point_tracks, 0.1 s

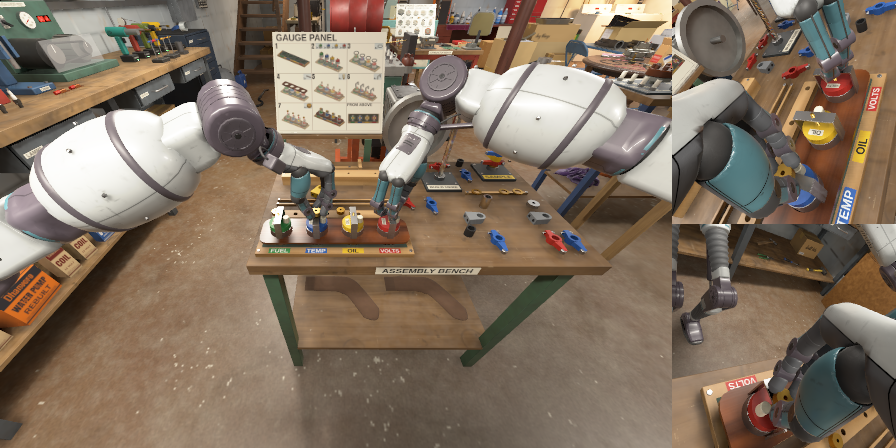R 129 -35 551, -4 73 68, -72 45 -52, 9, tips 20 43 153, 34 71 154, 8 74 154. L -46 -33 549, 3 74 67, -72 48 -50, 8, tips 23 -43 153, 34 -71 154, 8 -73 153. Base. Head 0 43. Camera 449, 0 -73 -68
0: (405.2, 158.8, 0.468)
1: (396.3, 204.6, 0.558)
2: (388.6, 209.9, 0.543)
3: (0.020, 0.043, 0.153)
4: (0.034, 0.071, 0.154)
5: (0.008, 0.074, 0.154)
10: (308.8, 159.2, 0.469)
11: (309.4, 211.1, 0.542)
12: (319.1, 205.4, 0.557)
13: (0.023, -0.043, 0.153)
14: (0.034, -0.071, 0.154)
15: (0.008, -0.073, 0.153)
base: (0.000, 0.000, 0.000)
head: (0.001, 0.750)

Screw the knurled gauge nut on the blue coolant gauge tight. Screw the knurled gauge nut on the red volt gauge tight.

0: (405.4, 159.5, 0.467)
1: (395.8, 205.9, 0.554)
2: (389.2, 208.9, 0.546)
3: (0.025, 0.069, 0.142)
4: (0.031, 0.058, 0.150)
5: (0.008, 0.062, 0.149)
10: (309.0, 159.0, 0.470)
11: (310.4, 209.9, 0.545)
12: (318.1, 206.7, 0.553)
13: (0.024, -0.068, 0.143)
14: (0.032, -0.060, 0.150)
15: (0.008, -0.063, 0.149)
